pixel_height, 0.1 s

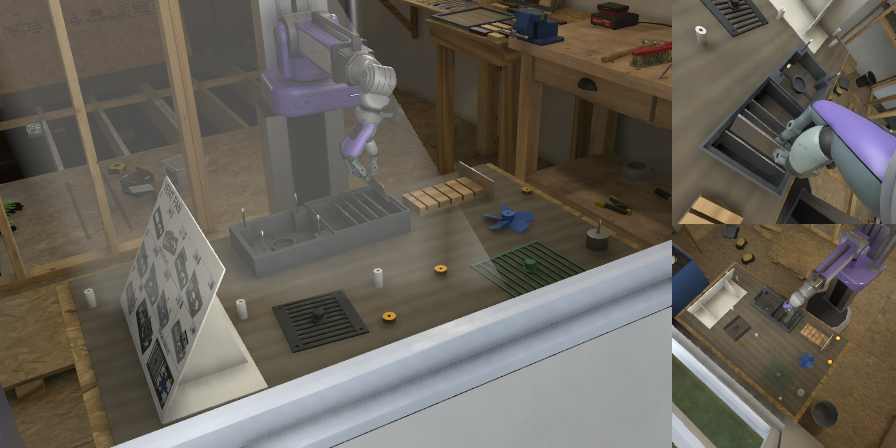R 27 728 1576, 26 95 18, -85 32 -41, 0, tips 15 40 121, 23 54 121, 6 54 122, -8 28 65, -17 31 57. Base. Camera 870, -3 48 88, 100 7 0

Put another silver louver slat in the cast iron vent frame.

R345180142503499495500t502520491i498490496m500489494r500500500l501500501 B500500500
